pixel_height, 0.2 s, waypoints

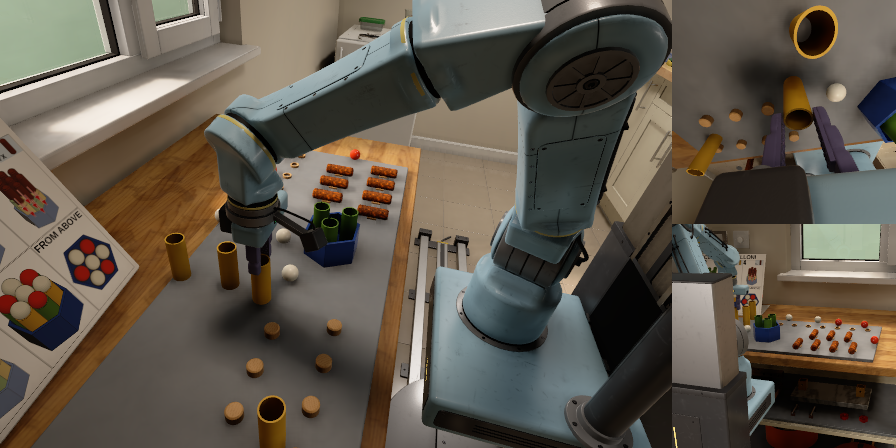R -85 387 423, -1 100 1, 24 -1 97, 29. Base. Camera 495, 5 59 81, 100 -8 0

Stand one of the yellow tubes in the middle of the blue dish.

R264239140501500498497
